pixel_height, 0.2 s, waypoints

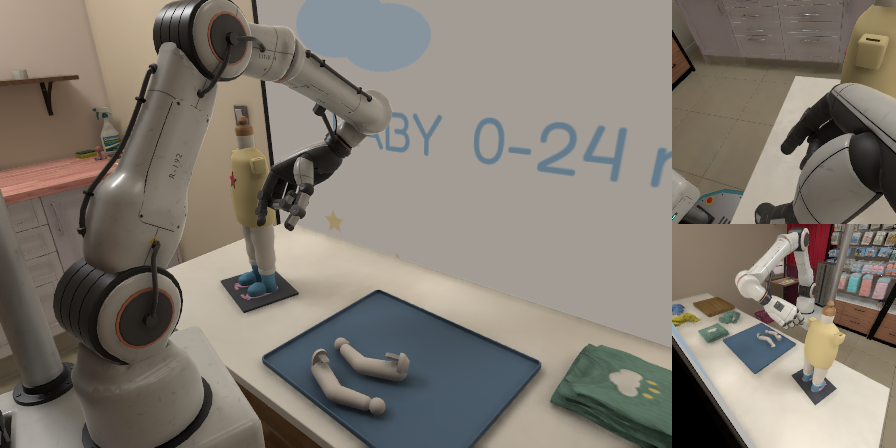R -145 333 872, -35 76 -55, -75 12 65, 44, tips 21 21 176, 22 111 178, 9 61 106, -14 57 94, -30 55 84. Base. Camera 618, -2 37 93, 100 6 0

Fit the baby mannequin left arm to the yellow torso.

R279235252497482502499t500500500i500500500m500500499r500500500l500500500 B500500500
